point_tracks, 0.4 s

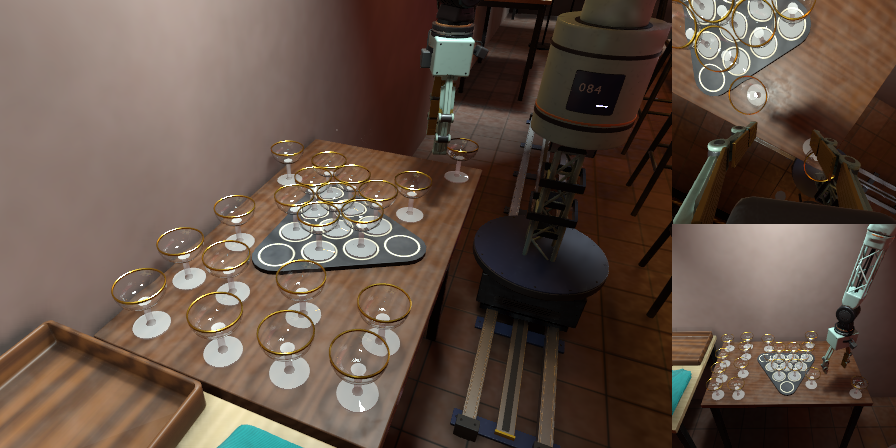R 250 -217 1142, -1 83 56, 4 -56 83, 106. Base. Camera 647, 0 -82 -57
0: (442.8, 87.4, 1.075)
1: (439.4, 146.2, 1.090)
2: (432.5, 125.7, 1.195)
base: (0.000, 0.000, 0.000)

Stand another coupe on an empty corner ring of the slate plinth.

0: (463.1, 81.4, 1.140)
1: (458.6, 136.9, 1.157)
2: (453.7, 118.0, 1.260)
